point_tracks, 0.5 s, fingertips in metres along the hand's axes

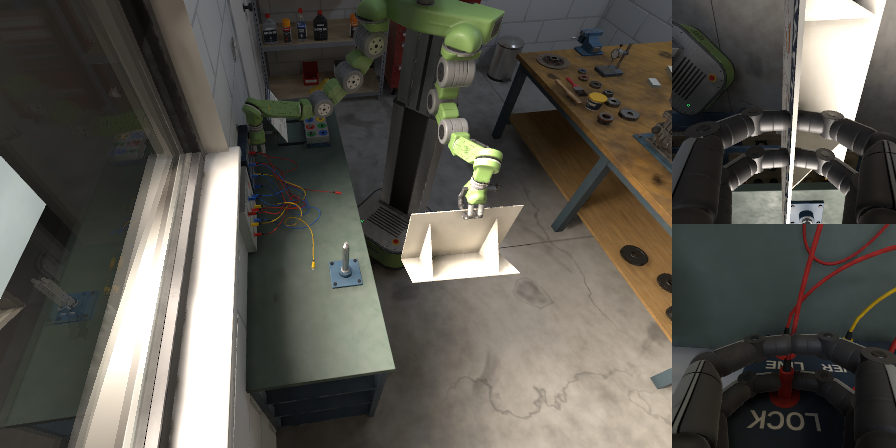R -362 -330 1732, -5 63 78, 22 77 -60, 0, tips 18 1 128, 18 11 128, -18 12 130, -18 -9 129. L 489 -41 1362, 1 63 77, 9 77 -63, 0, tips 18 13 129, 18 -2 128, -18 -2 129, -18 13 129. Base. Camera 1250, -1 -63 -78
0: (255.8, 132.8, 1.638)
1: (258.6, 152.1, 1.738)
2: (259.0, 154.9, 1.726)
3 thumb: (0.018, 0.001, 0.128)
4 index: (0.018, 0.011, 0.128)
5 middle: (-0.018, 0.012, 0.130)
6 ring: (-0.018, -0.009, 0.129)
10: (475.1, 189.3, 1.269)
11: (466.7, 214.0, 1.356)
12: (465.0, 210.0, 1.368)
13 thumb: (0.018, 0.013, 0.129)
14 index: (0.018, -0.002, 0.128)
15 middle: (-0.018, -0.002, 0.129)
16 ring: (-0.018, 0.013, 0.129)
base: (0.000, 0.000, 0.000)

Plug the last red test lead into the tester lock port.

0: (255.9, 132.8, 1.639)
1: (258.6, 152.1, 1.738)
2: (259.1, 154.8, 1.726)
3 thumb: (0.018, 0.019, 0.112)
4 index: (0.018, -0.017, 0.106)
5 middle: (-0.018, -0.020, 0.104)
6 ring: (-0.018, 0.021, 0.104)
10: (475.2, 189.0, 1.268)
11: (466.8, 213.8, 1.355)
12: (465.1, 209.8, 1.367)
13 thumb: (0.018, 0.002, 0.122)
14 index: (0.018, 0.014, 0.115)
15 middle: (-0.018, 0.014, 0.116)
16 ring: (-0.018, -0.005, 0.116)
